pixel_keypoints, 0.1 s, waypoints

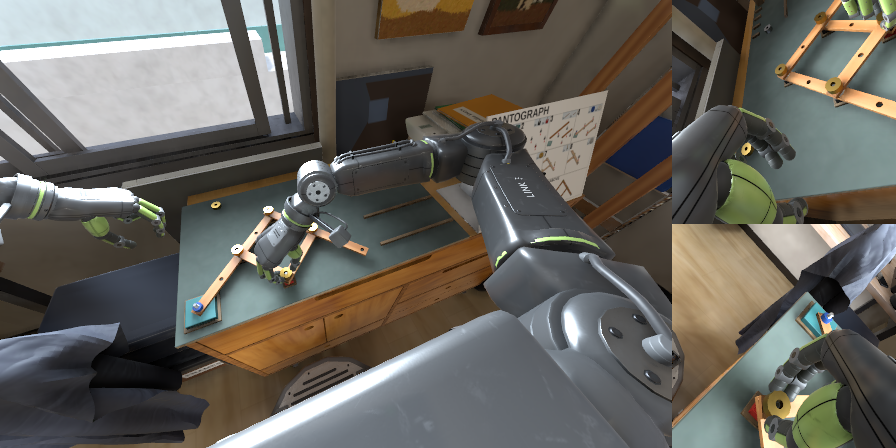R -112 107 495, 0 62 78, -83 44 -35, 18, tips 13 28 124, 24 61 125, 6 61 125, -10 41 57, -22 42 51. L -396 27 461, 0 62 78, -75 52 -41, 36, tips 14 -22 124, 23 -73 126, 6 -72 125, -10 -40 66, -21 -39 60. Base. Head -21 51. Camera 510, 0 -63 -78

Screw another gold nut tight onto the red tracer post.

R438525501453567495444574506t505524492i499489497m499490496r500500500l500500500 L259456502293530501323508501t500500500i500500500m500500500r500500500l500500500 B500500500 E501500
